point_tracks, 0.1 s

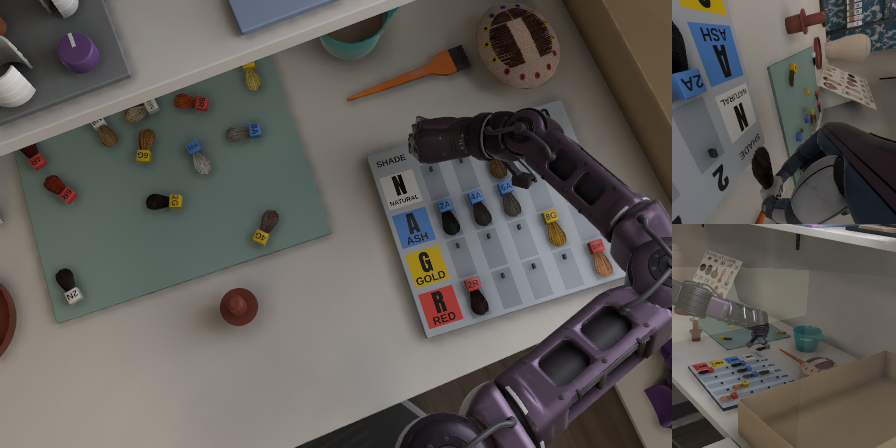R 131 -133 1118, -22 -37 90, -93 35 -8, 8, tips 13 24 104, 13 52 105, 6 38 53, -9 35 47, -18 35 42. Base. Camera 1130, 0 -23 -97
0: (450.3, 157.7, 1.009)
1: (430.3, 131.5, 1.119)
2: (413.2, 137.7, 1.117)
3: (0.013, 0.024, 0.104)
4: (0.013, 0.052, 0.105)
5: (0.006, 0.038, 0.053)
6: (-0.009, 0.035, 0.047)
7: (-0.018, 0.035, 0.042)
base: (0.000, 0.000, 0.000)

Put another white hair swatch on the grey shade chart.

0: (483.7, 171.8, 1.012)
1: (458.3, 145.0, 1.121)
2: (446.1, 149.4, 1.120)
3: (0.014, 0.035, 0.101)
4: (0.014, 0.041, 0.102)
6: (-0.009, 0.036, 0.047)
